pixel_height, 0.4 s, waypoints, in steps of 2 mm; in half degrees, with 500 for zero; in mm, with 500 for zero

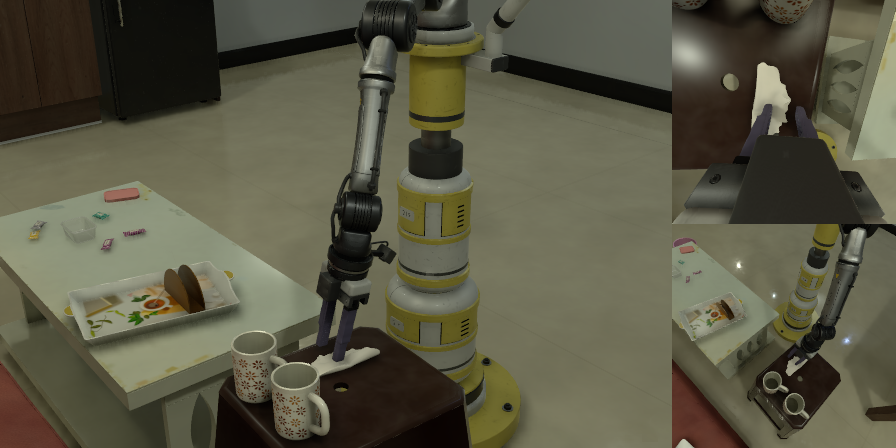R -27 742 1158, -21 98 1, -57 -13 81, 34. Camera 1241, -1 42 91, 100 3 0

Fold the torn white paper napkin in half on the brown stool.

R332344252523499521484
